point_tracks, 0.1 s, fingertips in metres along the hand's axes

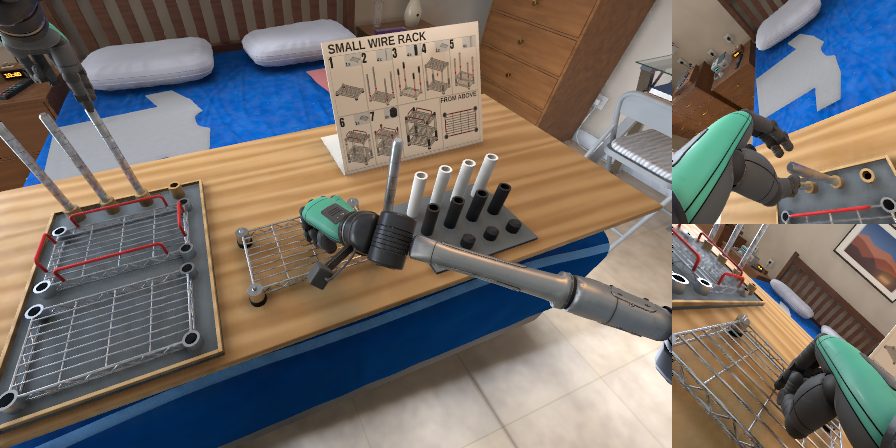R -47 27 598, -24 41 88, -60 -78 20, 0, tips 21 44 80, 17 51 125, 6 44 74, -10 40 66, -22 38 60. L -438 -219 548, 1 69 72, 57 59 -57, 29, tips 15 -25 124, 24 -69 126, 6 -69 125, -9 -40 66, -22 -39 60. Base. Head 6 39. Camera 687, -1 -69 -73
0: (323.3, 208.9, 0.492)
1: (313.4, 241.2, 0.596)
2: (307.3, 233.0, 0.600)
3 thumb: (0.021, 0.044, 0.080)
4 index: (0.017, 0.051, 0.125)
5 middle: (0.006, 0.044, 0.074)
6 ring: (-0.010, 0.040, 0.066)
7 little: (-0.022, 0.038, 0.060)
10: (36.6, 17.8, 0.462)
11: (86.3, 102.8, 0.534)
12: (83.1, 92.8, 0.563)
13 thumb: (0.015, -0.025, 0.124)
14 index: (0.024, -0.069, 0.126)
15 middle: (0.006, -0.069, 0.125)
16 ring: (-0.009, -0.040, 0.066)
17 little: (-0.022, -0.039, 0.060)
base: (0.000, 0.000, 0.000)
head: (0.099, 0.684)

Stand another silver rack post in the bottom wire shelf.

0: (323.7, 214.6, 0.505)
1: (315.2, 246.4, 0.608)
2: (309.2, 238.4, 0.613)
3 thumb: (0.021, 0.044, 0.081)
4 index: (0.017, 0.050, 0.124)
5 middle: (0.006, 0.044, 0.075)
10: (47.4, 36.1, 0.480)
11: (93.9, 115.5, 0.554)
12: (90.7, 106.1, 0.579)
13 thumb: (0.015, -0.028, 0.124)
14 index: (0.023, -0.067, 0.125)
15 middle: (0.006, -0.067, 0.125)
16 ring: (-0.010, -0.040, 0.066)
17 little: (-0.021, -0.039, 0.060)
